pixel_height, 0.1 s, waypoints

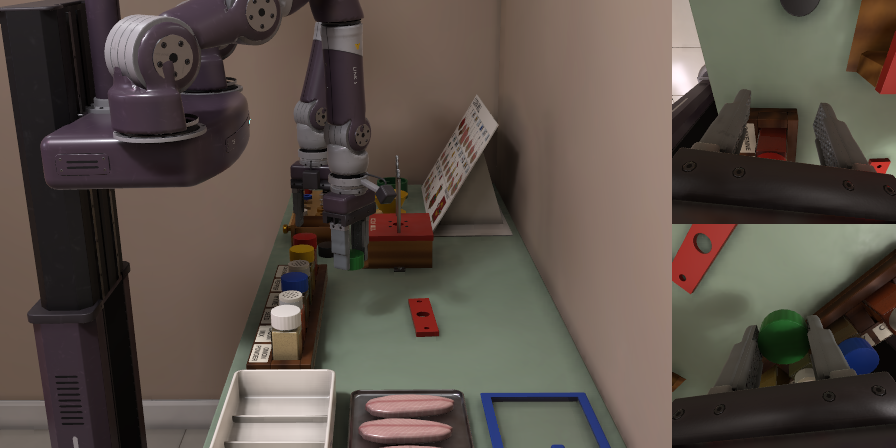R 11 516 1408, 0 100 -1, -58 -1 -82, 46. L -56 536 1696, -1 100 -2, 98 0 -22, 64. Base. Camera 649, -1 31 95, 100 3 0

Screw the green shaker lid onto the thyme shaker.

R310241153501402501490 L326225072501445500500 B500500500
